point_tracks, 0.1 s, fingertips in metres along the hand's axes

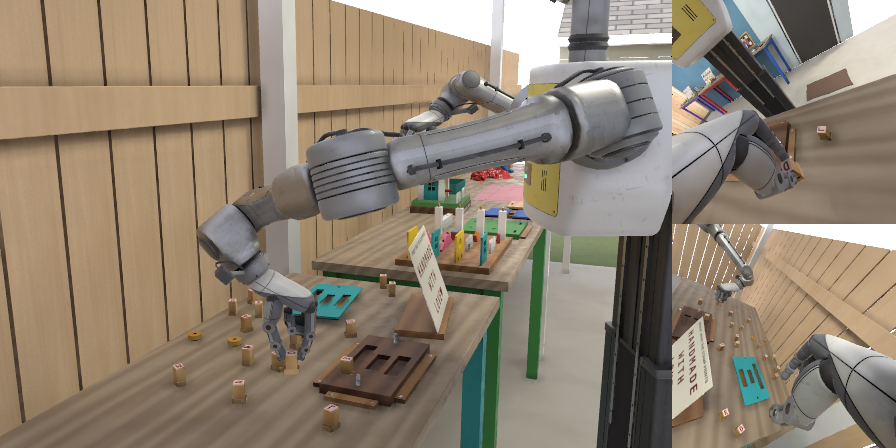R 206 -164 1695, -18 98 11, -87 -10 -49, 25, tips 14 22 134, 17 79 135, 7 47 80, -11 44 72. L -74 220 1099, 0 98 21, -100 2 -6, 7, tips 16 -33 134, 17 -64 136, 7 -48 72, -11 -44 63. Base. Camera 543, -1 -98 -21
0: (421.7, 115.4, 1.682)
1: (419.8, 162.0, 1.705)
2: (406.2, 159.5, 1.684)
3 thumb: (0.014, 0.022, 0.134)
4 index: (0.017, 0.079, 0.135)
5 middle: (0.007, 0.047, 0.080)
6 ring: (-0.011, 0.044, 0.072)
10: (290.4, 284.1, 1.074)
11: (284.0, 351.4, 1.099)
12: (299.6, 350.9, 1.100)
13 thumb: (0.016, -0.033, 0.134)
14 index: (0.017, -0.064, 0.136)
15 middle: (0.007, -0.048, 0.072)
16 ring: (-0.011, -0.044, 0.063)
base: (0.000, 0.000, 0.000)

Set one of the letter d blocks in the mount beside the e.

0: (421.6, 115.4, 1.681)
1: (419.7, 162.0, 1.705)
2: (406.1, 159.5, 1.684)
5 middle: (0.007, 0.048, 0.080)
6 ring: (-0.011, 0.044, 0.071)
10: (304.6, 280.1, 1.083)
11: (300.4, 347.2, 1.106)
12: (311.7, 345.9, 1.111)
13 thumb: (0.016, -0.045, 0.131)
14 index: (0.018, -0.052, 0.132)
15 middle: (0.007, -0.048, 0.070)
16 ring: (-0.011, -0.045, 0.061)
